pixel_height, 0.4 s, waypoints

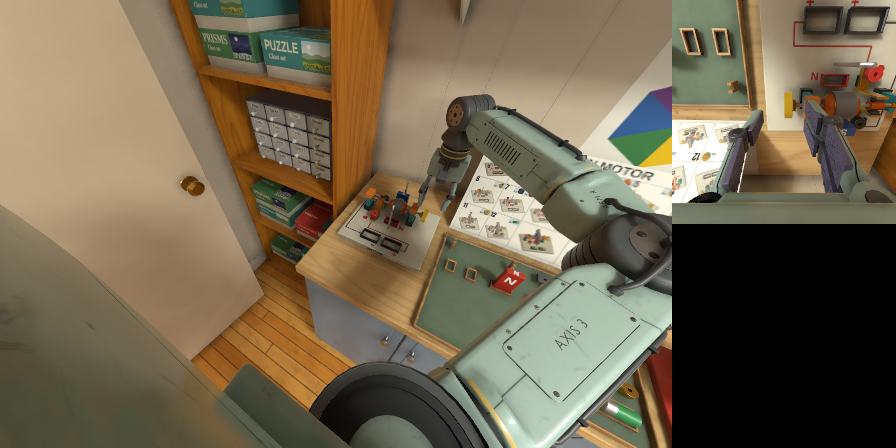R 285 426 502, 0 100 0, -85 0 52, 53. Base. Camera 561, 0 72 69, 100 0 0

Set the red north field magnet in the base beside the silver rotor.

R478230133499500501501 B500500500
